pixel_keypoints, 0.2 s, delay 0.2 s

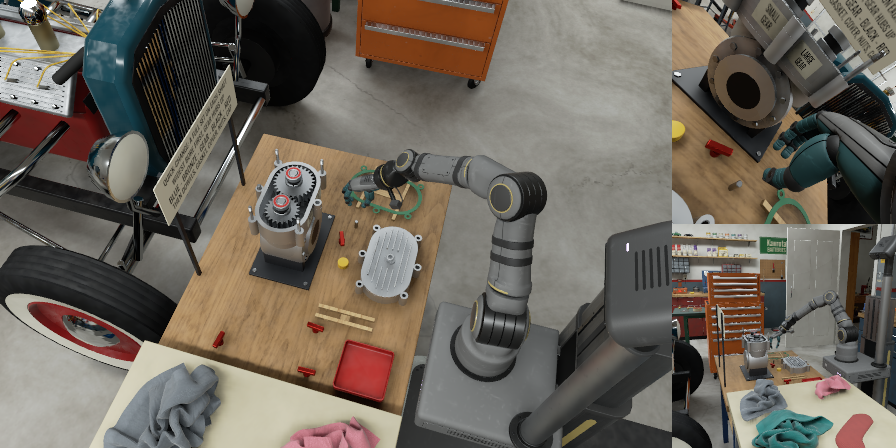R 56 -57 1467, -10 54 84, -96 -29 7, 23, tips 13 21 105, 20 57 105, 5 57 105. Base. Camera 2028, 1 -56 -83

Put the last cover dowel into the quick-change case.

R526431511527474510514469510t500500500i500501500m500500500 B500500500
